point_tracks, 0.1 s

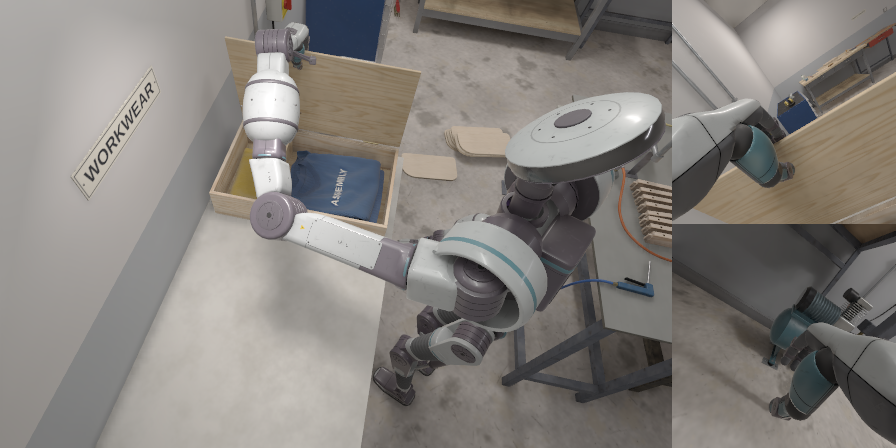R 306 160 2026, -25 49 83, -93 -36 -7, 64, tips 21 16 153, 30 100 155, 5 101 155. L -112 -521 1305, 2 19 98, -19 96 -19, 25, tips 22 -35 153, 29 -80 154, 6 -81 155. Base. Camera 2146, 6 -54 -84
0: (407.5, 244.8, 1.926)
1: (405.5, 258.7, 2.029)
2: (389.7, 252.7, 2.023)
3: (0.021, 0.016, 0.153)
4: (0.030, 0.100, 0.155)
5: (0.005, 0.101, 0.155)
10: (295.2, 32.5, 1.187)
11: (298.0, 63.5, 1.301)
12: (300.9, 50.9, 1.309)
13: (0.022, -0.035, 0.153)
14: (0.029, -0.080, 0.154)
15: (0.006, -0.081, 0.155)
base: (0.000, 0.000, 0.000)

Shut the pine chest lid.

0: (407.5, 244.8, 1.925)
1: (405.5, 258.7, 2.029)
2: (389.7, 252.7, 2.022)
10: (292.6, 40.9, 1.176)
11: (296.3, 69.4, 1.292)
12: (298.7, 58.6, 1.298)
13: (0.022, -0.043, 0.152)
14: (0.029, -0.077, 0.154)
15: (0.006, -0.079, 0.154)
